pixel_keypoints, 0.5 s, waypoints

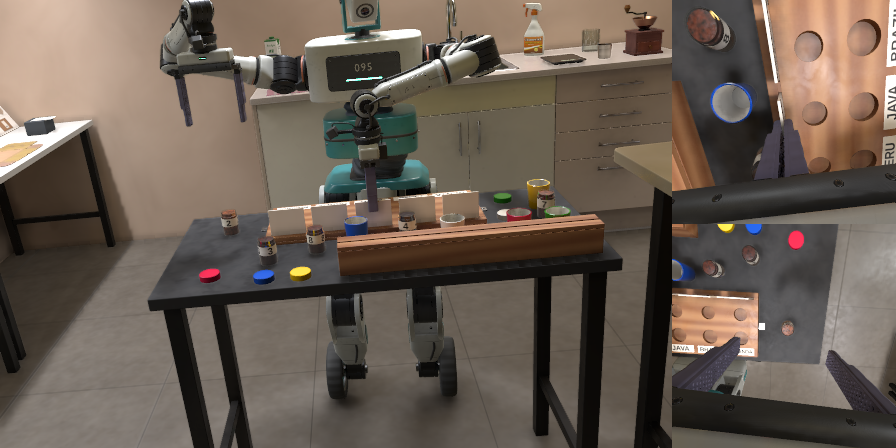R -300 -262 1642, 10 93 36, -99 6 12, 128. L 93 -45 1654, 10 93 36, 0 -37 93, 3. Base. Camera 642, -10 -93 -36

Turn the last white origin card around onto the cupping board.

R372270500 L532403500536467504536475496 B501500500
